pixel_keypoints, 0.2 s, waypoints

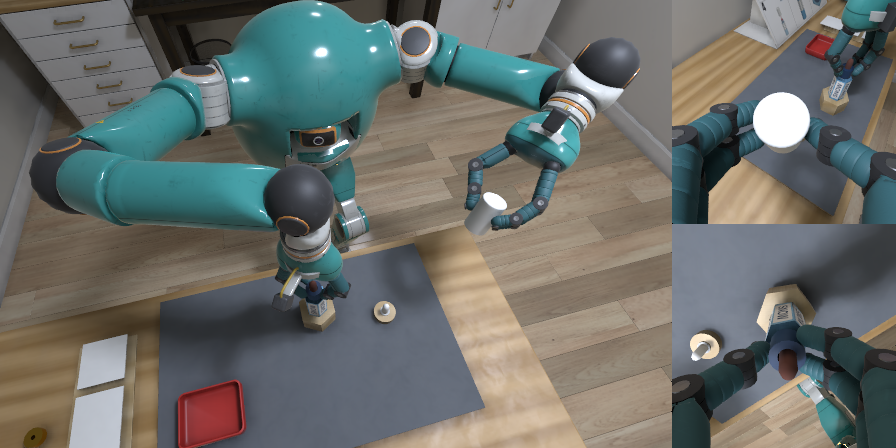R -33 103 559, 2 55 84, -93 -29 21, 17, tips 0 -17 145, 12 17 146, -12 17 146. L 208 -19 486, -61 79 11, -70 -59 40, 25, tips 0 21 145, 12 -21 147, -12 -21 146. Base. Camera 1496, -1 -55 -84

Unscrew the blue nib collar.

R473541501486593509472596493t500510496i500492498m500492498 L707372500639469494658487506t500476490i500520492m500520493 B500500500
